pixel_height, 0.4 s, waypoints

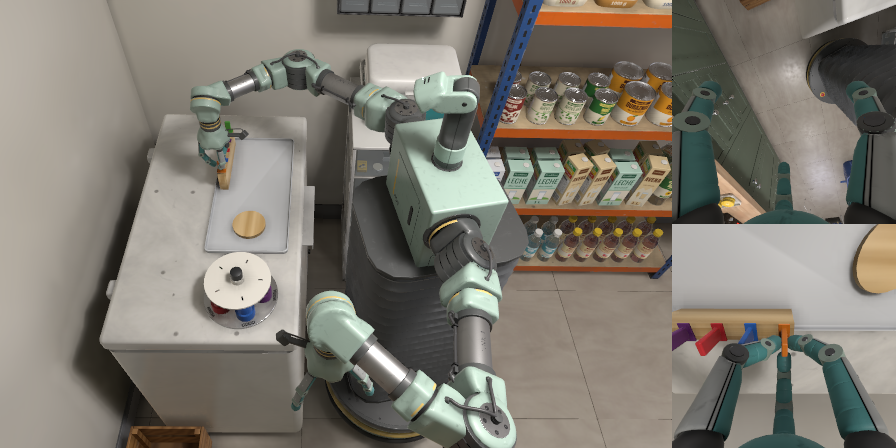R -323 1161 1123, 1 100 0, -49 0 -87, 9, tips 0 -11 147, 10 7 148, -13 8 147. L 17 986 382, 0 100 0, -21 0 98, 142, tips 0 82 147, 71 -41 147, -71 -41 147. Base. Camera 1275, 3 79 61, 100 -3 0

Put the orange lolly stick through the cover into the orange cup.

R217158128500500500491t500502498i495496497m505497499 L328376289500500500500 B500500500
